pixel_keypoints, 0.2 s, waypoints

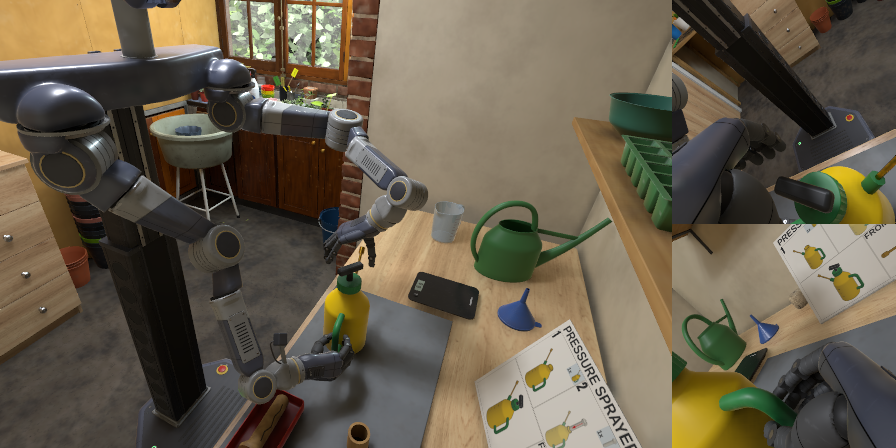R 5 292 933, 31 -29 91, 94 21 -26, 19, tips 15 30 124, 21 64 125, 4 63 125, -13 64 121, -28 66 109. L 39 87 925, -4 86 51, 96 17 -21, 88, tips 15 4 124, 21 -98 125, 4 -99 126, -12 -98 121, -27 -96 106. Base. Camera 855, 5 -86 -51

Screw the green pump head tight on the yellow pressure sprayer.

R485714501496666500507672502t499500501i500500500m500499499r500500501l500500500 L517488501532540543495560458t500501500r500500500l499497498 B500500500
